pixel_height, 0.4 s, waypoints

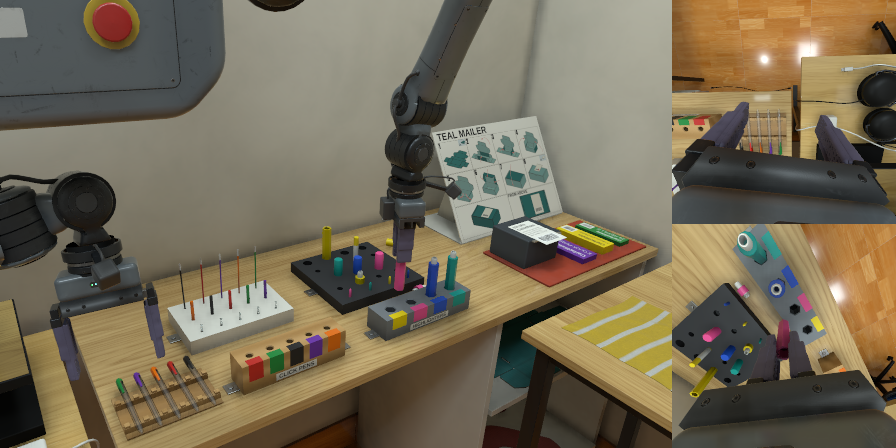R 139 482 961, 1 100 0, 17 0 -99, 18. L -274 454 588, 15 97 -19, -93 7 -37, 94. Base. Camera 624, 1 40 92, 100 -2 0

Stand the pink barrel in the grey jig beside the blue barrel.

R413262131500512500494 L116355170 B500500501
